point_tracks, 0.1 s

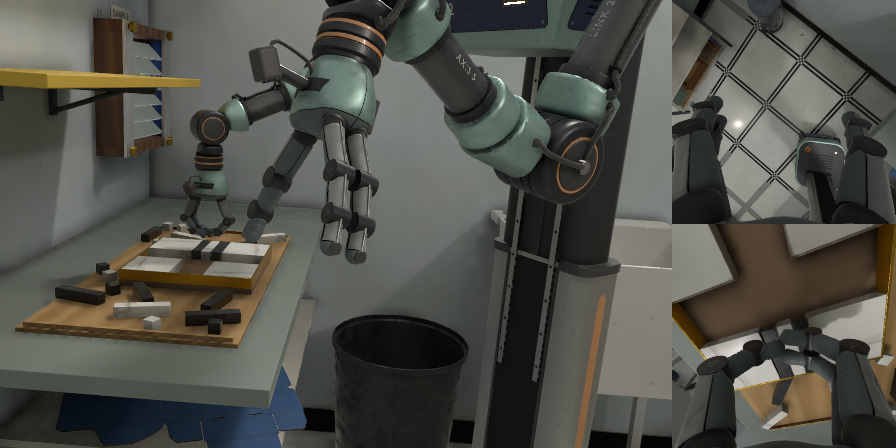R -276 28 1320, -6 97 22, -95 -12 28, 0, tips 0 -8 129, 12 5 130, -12 5 130. L -34 7 505, -28 95 -11, -55 -6 83, 126, tips 0 75 145, 12 -74 147, -12 -74 147. Base. Camera 410, 6 -97 -22
0: (207.5, 180.8, 1.294)
1: (210.8, 236.5, 1.318)
2: (202.5, 235.3, 1.323)
3: (0.000, -0.008, 0.129)
4: (0.012, 0.005, 0.130)
5: (-0.012, 0.005, 0.130)
10: (334.1, 95.3, 0.519)
11: (254.2, 225.3, 0.566)
12: (344.1, 238.5, 0.444)
13: (0.000, 0.075, 0.145)
14: (0.012, -0.074, 0.147)
15: (-0.012, -0.074, 0.147)
base: (0.000, 0.000, 0.000)

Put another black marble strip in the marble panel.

0: (208.2, 180.7, 1.297)
1: (211.4, 236.4, 1.320)
2: (203.1, 235.2, 1.326)
3: (0.000, -0.003, 0.126)
4: (0.012, 0.001, 0.128)
5: (-0.012, 0.001, 0.128)
10: (334.2, 94.9, 0.519)
11: (254.4, 224.8, 0.566)
12: (344.3, 237.8, 0.445)
